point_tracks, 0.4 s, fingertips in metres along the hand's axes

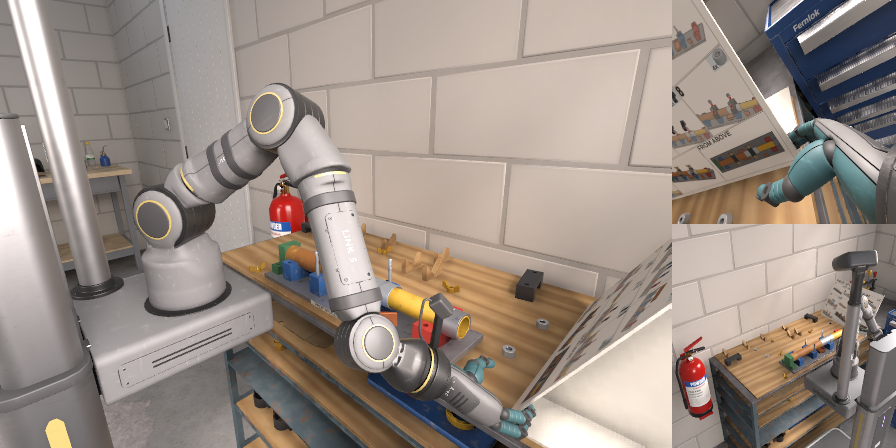R 229 219 482, 74 9 66, 45 67 -59, 55, tips 13 6 105, 18 73 105, 3 73 105. Base. Camera 411, -4 -96 -28
0: (459.5, 408.7, 0.403)
1: (485.8, 360.8, 0.504)
2: (526.3, 413.2, 0.460)
3 thumb: (0.013, 0.006, 0.105)
4 index: (0.018, 0.073, 0.105)
5 middle: (0.003, 0.073, 0.105)
base: (0.000, 0.000, 0.000)

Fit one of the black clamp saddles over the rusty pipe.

0: (454.5, 405.7, 0.407)
1: (483.0, 359.5, 0.507)
2: (522.1, 411.1, 0.463)
3 thumb: (0.013, 0.005, 0.105)
5 middle: (0.003, 0.071, 0.105)
